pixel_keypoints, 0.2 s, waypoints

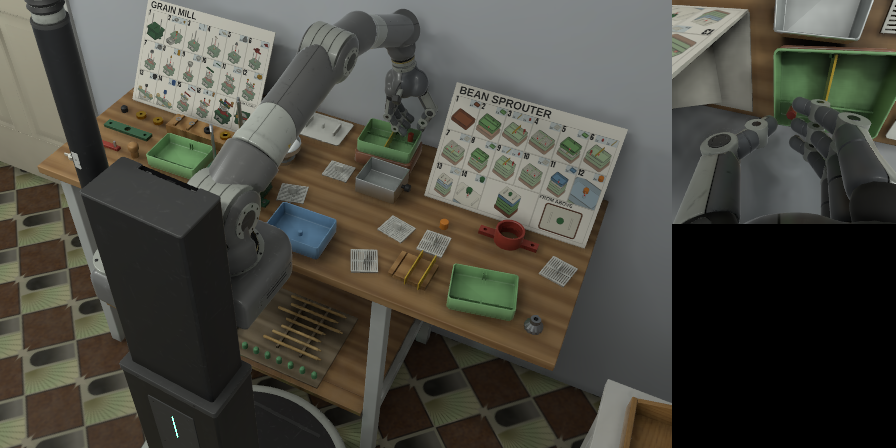R 208 -272 1946, 20 72 66, -90 -13 41, 17, tips 0 -21 176, 30 19 178, 0 19 178, -30 19 178. Base. Camera 1282, 2 -71 -70

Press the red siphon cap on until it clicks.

R569295502580351503570350501t500505500i500495500m500495500r500496500 B500500500
